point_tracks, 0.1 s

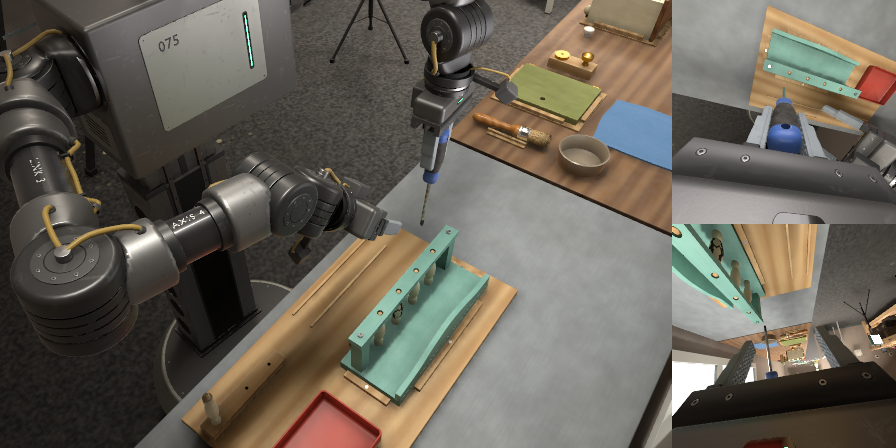R 54 -15 948, 44 6 90, -80 -43 42, 84. L 153 -109 926, -3 72 69, -55 56 -62, 33. Base. Camera 925, -2 -67 -74
0: (336.0, 207.0, 0.841)
1: (396.2, 227.8, 0.926)
2: (342.8, 200.0, 0.970)
10: (445.3, 86.0, 0.843)
11: (425.2, 162.2, 0.910)
12: (440.2, 145.6, 0.942)
base: (0.000, 0.000, 0.000)

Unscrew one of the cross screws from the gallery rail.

0: (336.2, 207.0, 0.841)
1: (396.3, 227.9, 0.926)
2: (342.9, 200.0, 0.970)
10: (453.6, 85.3, 0.837)
11: (439.2, 153.1, 0.921)
12: (448.5, 147.9, 0.929)
